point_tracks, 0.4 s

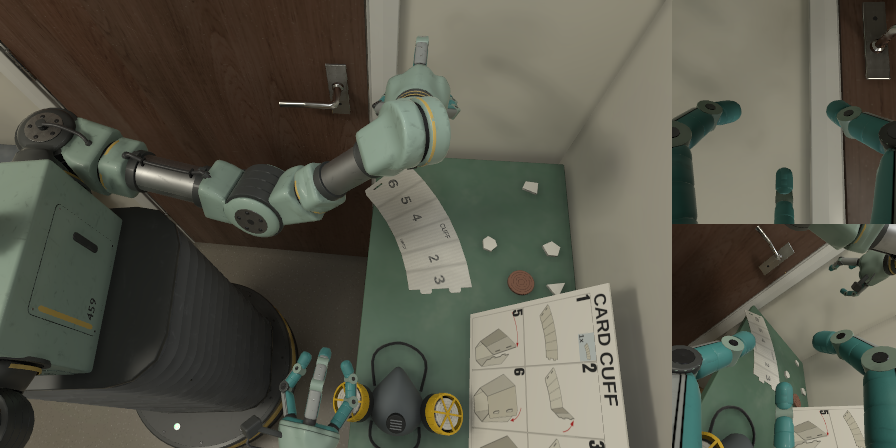R -17 219 706, 22 -86 47, 85 -7 -53, 58, tips 0 -37 147, 32 19 147, -32 19 147. L 134 -232 726, 19 -53 83, -85 33 41, 84, tips 0 50 147, 43 -25 146, -43 -25 146. Base. Camera 927, -9 -42 -90
0: (305.1, 444.9, 0.651)
1: (303.9, 359.7, 0.727)
2: (345.2, 364.2, 0.686)
3: (0.000, -0.037, 0.147)
4: (0.032, 0.019, 0.147)
5: (-0.032, 0.019, 0.147)
10: (415.0, 102.3, 0.627)
11: (389.1, 94.1, 0.747)
12: (448.6, 64.2, 0.705)
13: (0.000, 0.050, 0.147)
14: (0.043, -0.025, 0.146)
15: (-0.043, -0.025, 0.146)
base: (0.000, 0.000, 0.000)

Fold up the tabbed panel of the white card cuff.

0: (307.3, 445.7, 0.652)
1: (305.9, 360.6, 0.728)
2: (347.2, 365.1, 0.687)
4: (0.032, 0.018, 0.147)
5: (-0.032, 0.018, 0.147)
10: (416.7, 103.5, 0.627)
11: (390.3, 95.0, 0.748)
12: (450.3, 65.2, 0.705)
15: (-0.044, -0.025, 0.146)
base: (-0.055, -0.034, 0.082)
